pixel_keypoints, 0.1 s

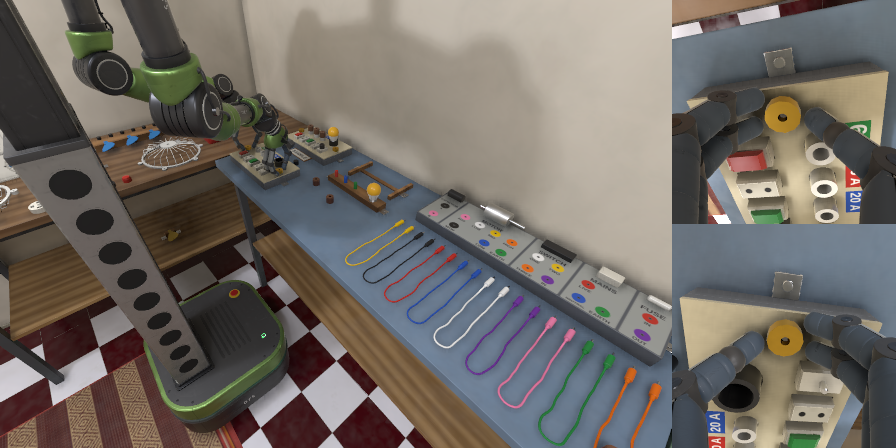R -202 -197 1091, -3 78 62, -59 49 -64, 29, tips 0 -23 145, 12 23 146, -12 23 146. L -351 -315 1228, -4 77 63, 91 -23 34, 29, tips 0 24 145, 12 -22 147, -12 -22 147. Base. Camera 1413, 0 -76 -65

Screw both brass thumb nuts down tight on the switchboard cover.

R439368499446413496439419503t500501500i500500500m500500500 L407337500417380498408383502t500499500i500500500m500500500 B500500500
